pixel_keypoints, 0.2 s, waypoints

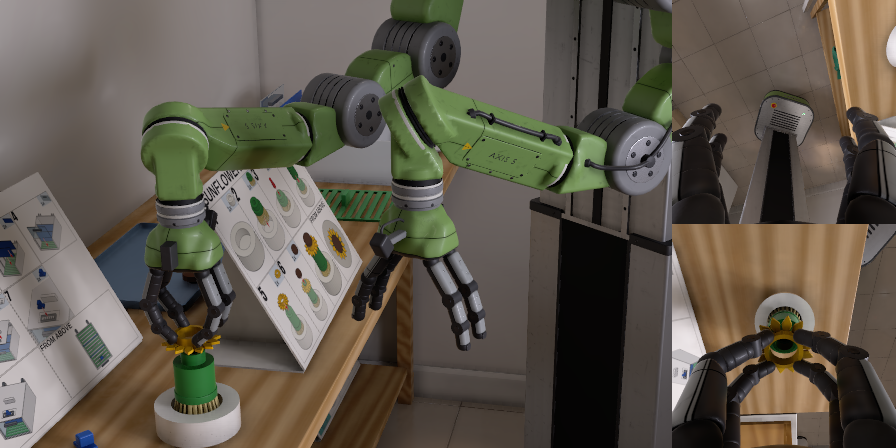R -187 135 1436, 3 94 34, 96 7 -27, 19, tips 19 -17 145, 18 17 145, -18 17 145, -18 -18 145. L 99 115 1354, 3 94 34, -81 -18 56, 126, tips 18 74 147, 18 -74 147, -18 -74 147, -18 74 147. Base. Camera 757, -3 -94 -34

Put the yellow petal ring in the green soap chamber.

R348527500346656499364658502t499521490i502469484m502469484r502532484 L580502500 B500500500
